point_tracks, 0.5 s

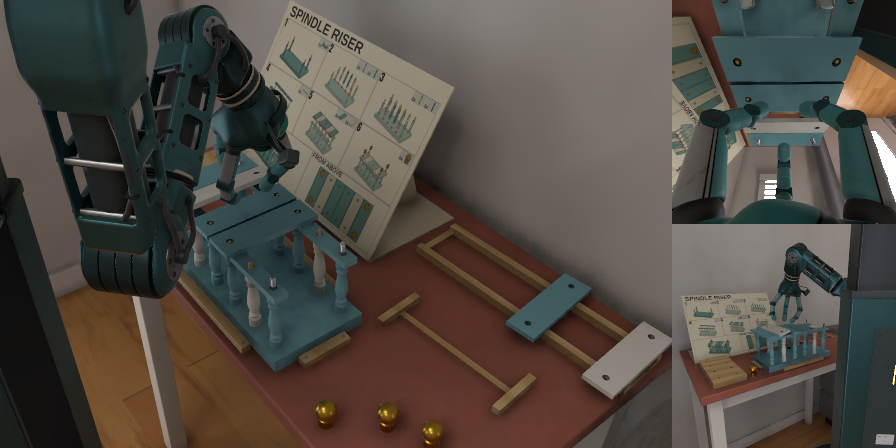R -129 -59 1019, -15 67 73, -98 -1 -19, 56, tips 0 -29 153, 26 15 152, -44 25 153. Base. Camera 763, 1 -78 -62
0: (248.8, 114.4, 0.932)
1: (270.3, 181.5, 1.026)
2: (215.8, 180.2, 1.012)
3: (0.000, -0.029, 0.153)
4: (0.026, 0.015, 0.152)
5: (-0.044, 0.025, 0.153)
base: (0.000, 0.000, 0.000)

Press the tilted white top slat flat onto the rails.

0: (214.0, 98.6, 0.992)
1: (237.1, 163.3, 1.086)
2: (185.2, 161.6, 1.071)
3: (0.000, -0.030, 0.153)
4: (0.026, 0.015, 0.153)
